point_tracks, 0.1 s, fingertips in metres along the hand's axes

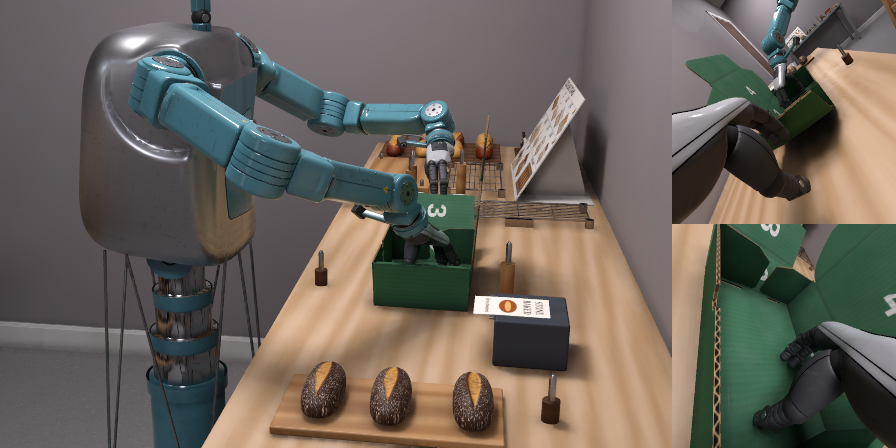R 168 111 1671, 1 96 29, 78 -19 60, 72, tips 15 0 124, 20 89 126, 4 86 125. L 216 -49 1965, 0 100 -6, 2 6 100, 58, tips 15 -10 125, 21 -83 126, 4 -83 125. Base. Camera 593, 0 -96 -28
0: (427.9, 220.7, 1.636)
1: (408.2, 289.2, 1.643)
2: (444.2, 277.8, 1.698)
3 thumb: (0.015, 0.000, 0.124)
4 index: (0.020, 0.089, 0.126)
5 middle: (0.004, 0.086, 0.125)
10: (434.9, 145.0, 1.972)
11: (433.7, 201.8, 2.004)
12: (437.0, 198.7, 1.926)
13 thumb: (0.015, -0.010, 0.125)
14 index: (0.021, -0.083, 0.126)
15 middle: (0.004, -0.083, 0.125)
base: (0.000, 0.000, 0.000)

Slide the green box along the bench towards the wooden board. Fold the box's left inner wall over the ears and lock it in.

0: (426.2, 230.2, 1.639)
1: (408.8, 297.4, 1.650)
2: (439.2, 288.0, 1.697)
3 thumb: (0.016, 0.012, 0.124)
4 index: (0.020, 0.084, 0.126)
5 middle: (0.004, 0.087, 0.125)
10: (432.3, 151.0, 1.954)
11: (431.3, 209.1, 1.977)
12: (433.3, 203.6, 1.899)
